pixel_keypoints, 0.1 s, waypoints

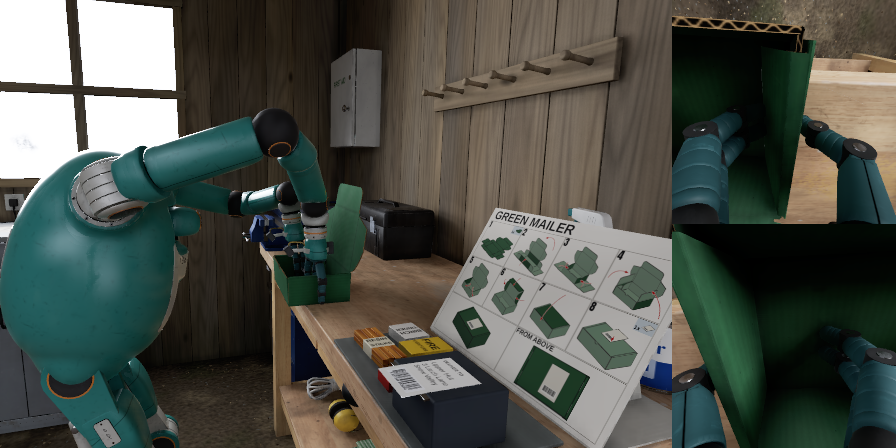R -50 179 1130, 2 99 16, -29 -15 95, 73, tips 0 -45 146, 12 44 146, -12 45 147. L -115 138 1322, 11 98 18, -28 -14 95, 27, tips 0 19 144, 12 -26 146, -12 -25 146. Base. Camera 375, 1 -99 -16

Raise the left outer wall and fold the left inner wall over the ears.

R479540502485615496475599503i500504502m500499500 L458510502461565496463569508t500496499i500505500m500505500 B500500500
